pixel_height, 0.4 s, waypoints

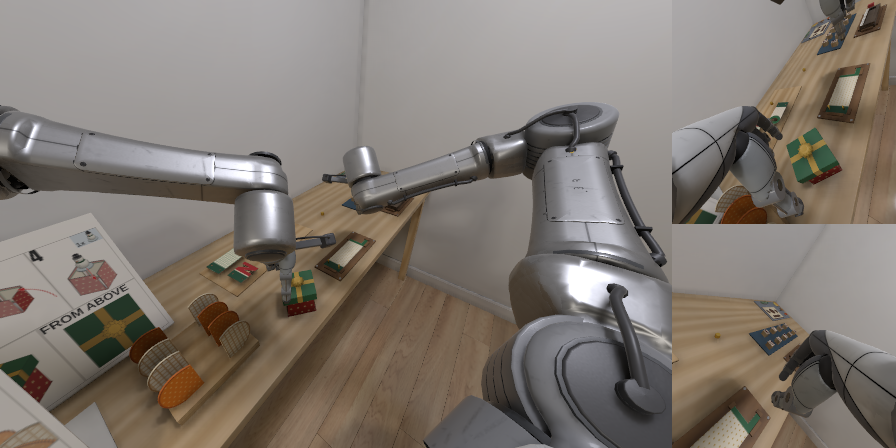R 79 361 628, 4 99 16, 26 -17 95, 9, tips 16 33 134, 17 69 136, 6 47 80, -11 43 71. L -111 376 344, 0 100 -1, 31 -1 -95, 64, tips 10 4 133, 16 -106 135, 7 -47 80, -11 -44 71. Base. Camera 512, 0 56 83, 100 0 0

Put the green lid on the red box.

R360206151500500500501t500500500i500500500m500500500r500500500 L250296165499500500499t500500500i500499500m500500500r500500500 B500500500
